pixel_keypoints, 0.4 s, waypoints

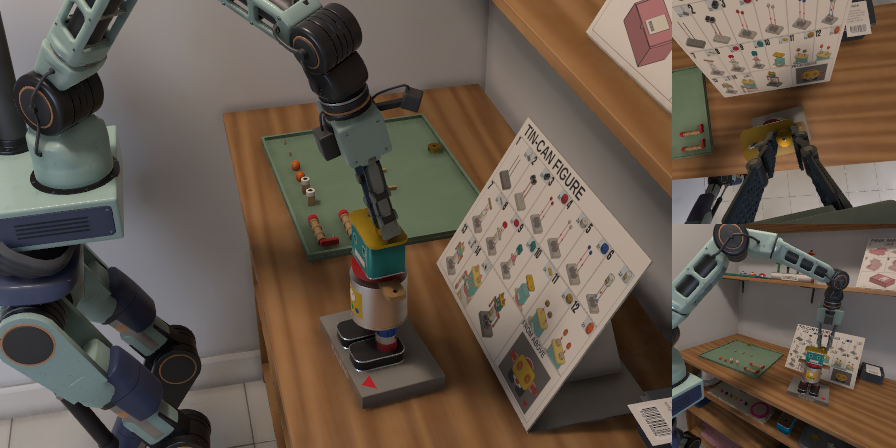R 65 -9 1378, 28 76 58, 33 50 -80, 25. Base. Camera 1012, -4 -84 -54

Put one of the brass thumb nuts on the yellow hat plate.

R534379503539476504554506498 B500500500
